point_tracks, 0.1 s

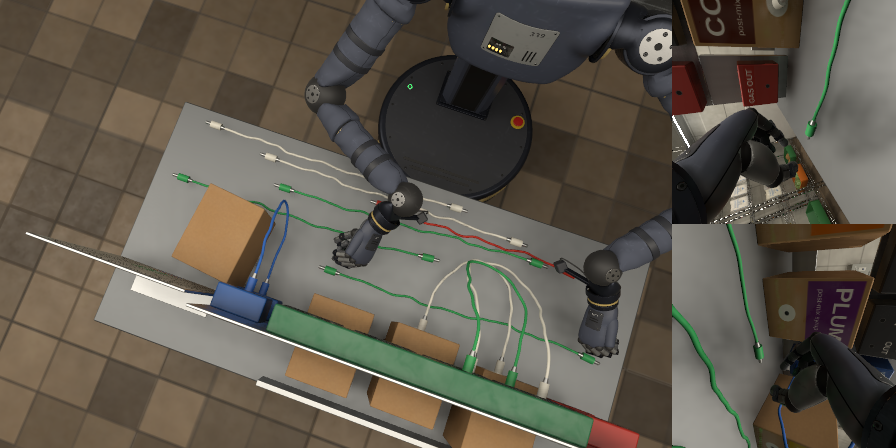R 4 59 1275, -72 3 69, -11 98 -15, 14, tips 16 26 124, 15 67 125, 7 43 74, -10 40 66, -21 39 60. L 606 269 1229, 64 49 59, 54 -84 11, 14, tips 16 -26 125, 15 -67 125, 7 -43 74, -10 -41 66, -22 -39 59. Base. Camera 1345, -2 -16 -99
0: (376.5, 248.6, 1.192)
1: (337.6, 241.1, 1.278)
2: (336.0, 255.4, 1.273)
3: (0.016, 0.026, 0.124)
4: (0.015, 0.067, 0.125)
5: (0.007, 0.043, 0.074)
6: (-0.010, 0.040, 0.066)
7: (-0.021, 0.039, 0.060)
10: (584.2, 321.8, 1.159)
11: (607.7, 335.8, 1.231)
12: (600.4, 348.9, 1.227)
13: (0.016, -0.026, 0.125)
14: (0.015, -0.067, 0.125)
15: (0.007, -0.043, 0.074)
16: (-0.010, -0.041, 0.066)
17: (-0.022, -0.039, 0.059)
base: (0.000, 0.000, 0.000)

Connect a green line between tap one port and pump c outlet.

0: (371.4, 267.5, 1.189)
1: (334.5, 254.1, 1.276)
2: (330.9, 268.0, 1.271)
4: (0.016, 0.067, 0.125)
6: (-0.010, 0.040, 0.065)
7: (-0.022, 0.039, 0.059)
10: (576.6, 341.1, 1.156)
11: (601.9, 348.2, 1.230)
12: (596.9, 362.3, 1.226)
15: (0.006, -0.043, 0.075)
16: (-0.010, -0.041, 0.065)
17: (-0.021, -0.039, 0.059)
